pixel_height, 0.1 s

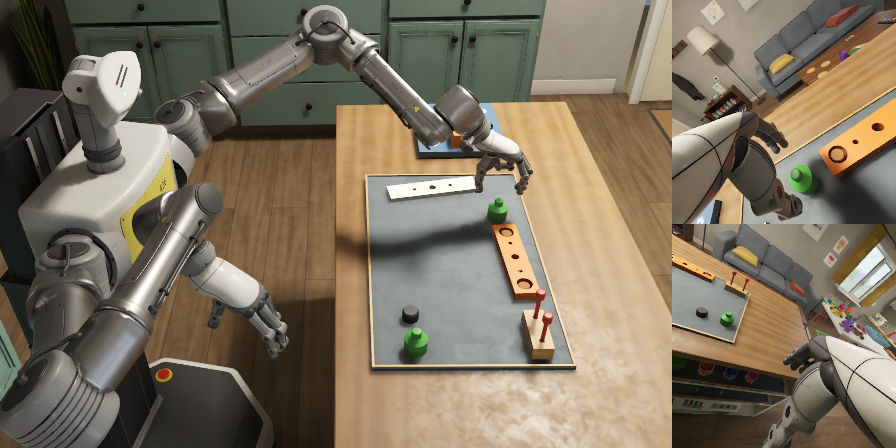R -161 857 776, 0 100 0, 91 0 -41, 104, tips 9 -10 133, 25 112 135, 7 113 135, -11 113 131. L 352 956 1287, 1 100 1, -100 1 -4, 73, tips 11 -7 134, 26 -95 136, 7 -96 136, -11 -43 71. Base. Camera 1052, -1 63 77, 100 2 0

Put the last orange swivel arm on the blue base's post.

R247329196500500500500t500500500i500500500r500500500 L505204090500500500500t500500500i500500500m500500500r500500500 B500500500
